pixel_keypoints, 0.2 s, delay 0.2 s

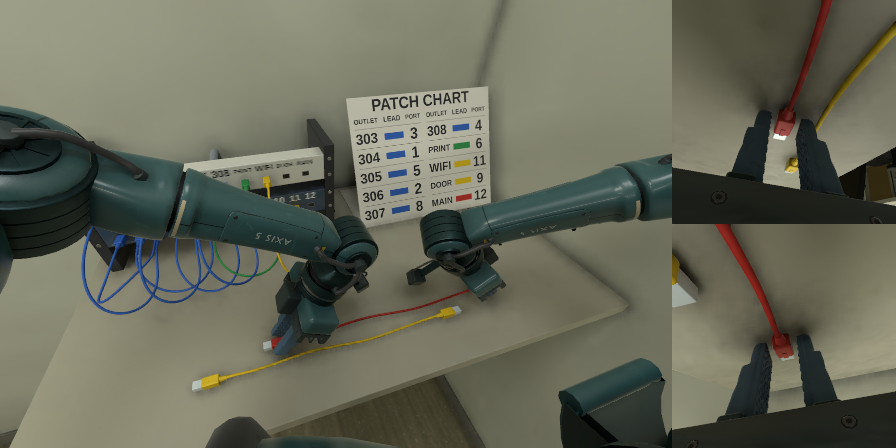R 285 114 539, 61 47 63, -30 -61 74, 23. L -89 185 451, -51 76 41, 29 60 -75, 23. Base. Head -17 39. Camera 445, 0 -78 -63

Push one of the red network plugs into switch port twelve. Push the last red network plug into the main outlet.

R624552504652601504637575504 L480598504447688504443653504 B500500500
